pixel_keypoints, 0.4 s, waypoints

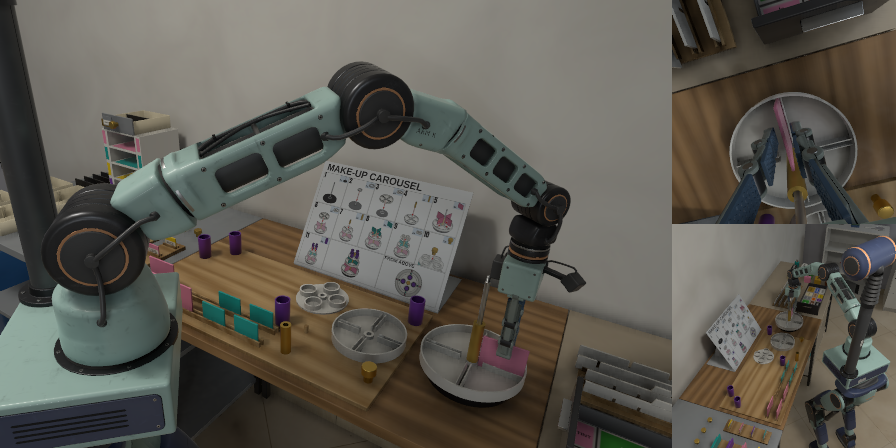R 316 219 867, -4 92 40, -51 32 -80, 20. Base. Camera 639, 5 -91 -40

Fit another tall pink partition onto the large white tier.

R684572482673650483668667483 B500500500
